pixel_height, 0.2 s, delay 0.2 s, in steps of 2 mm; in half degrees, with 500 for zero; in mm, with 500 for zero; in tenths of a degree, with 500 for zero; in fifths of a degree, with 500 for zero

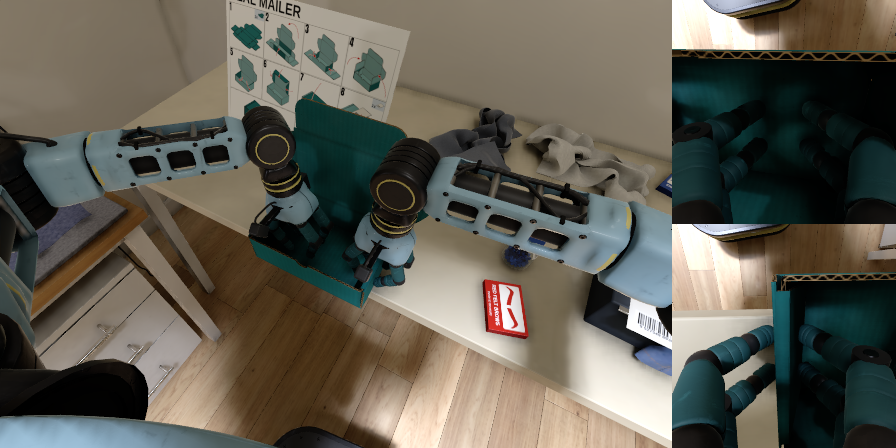R 66 486 284, -6 100 3, -88 -7 48, 15, tips 19 -13 129, 19 18 130, -19 18 130, -19 -13 129. L -57 502 352, 16 98 -9, -86 19 48, 28, tips 19 22 131, 19 -23 131, -19 -23 131, -19 22 131. Base. Head 20 52. Camera 1303, 0 79 62, 100 0 0

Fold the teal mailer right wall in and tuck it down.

R376267410500500500486t500511496i500475488m500475488r500518491 L304244394499500499515t500515503i500500500m500499500r500511503 B500500500
